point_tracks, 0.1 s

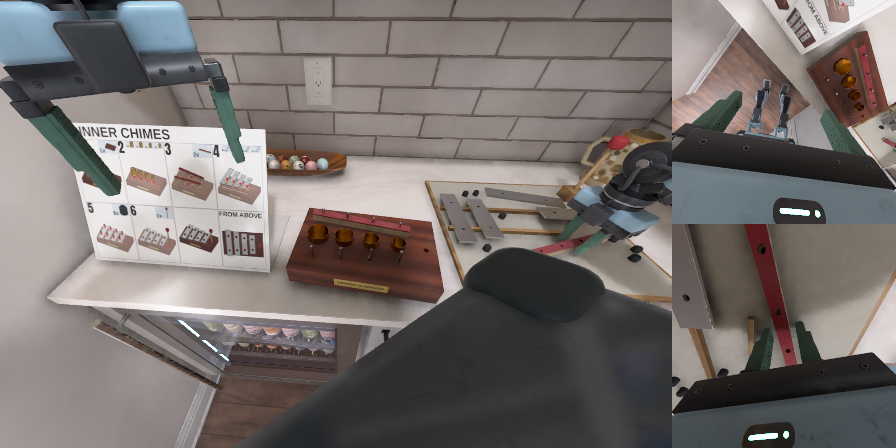R 559 42 527, 0 71 71, 27 68 -68, 32. L -167 -63 235, 0 71 71, 86 -36 36, 110. Base. Camera 439, 0 -71 -71
0: (618.1, 201.2, 0.443)
1: (562.0, 232.9, 0.545)
2: (584.0, 249.2, 0.510)
10: (87.0, 2.4, 0.151)
11: (239.2, 147.9, 0.259)
12: (99.8, 180.8, 0.212)
base: (0.000, 0.000, 0.000)

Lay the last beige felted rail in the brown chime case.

0: (615.7, 203.6, 0.446)
1: (560.4, 234.6, 0.549)
2: (582.0, 250.9, 0.514)
10: (87.2, 2.1, 0.150)
11: (239.3, 147.8, 0.259)
12: (99.8, 180.7, 0.212)
